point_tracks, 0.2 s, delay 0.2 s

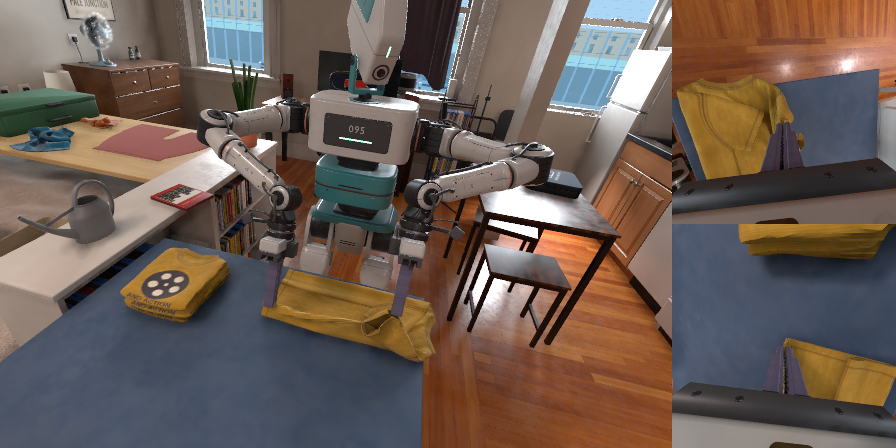R -162 190 820, -17 97 17, 20 -13 97, 4. L 136 189 734, -17 97 17, -20 13 -97, 2. Base. Camera 1442, 9 -86 -51
0: (276.5, 253.1, 0.800)
1: (267.7, 301.0, 0.808)
2: (271.4, 297.6, 0.831)
10: (407.7, 256.7, 0.714)
11: (396.3, 310.1, 0.723)
12: (396.4, 306.3, 0.745)
base: (0.000, 0.000, 0.000)

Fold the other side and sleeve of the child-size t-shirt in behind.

0: (279.5, 250.2, 0.817)
1: (269.5, 297.9, 0.816)
2: (272.6, 295.7, 0.837)
10: (409.5, 246.6, 0.741)
11: (398.8, 299.1, 0.741)
12: (398.7, 296.8, 0.761)
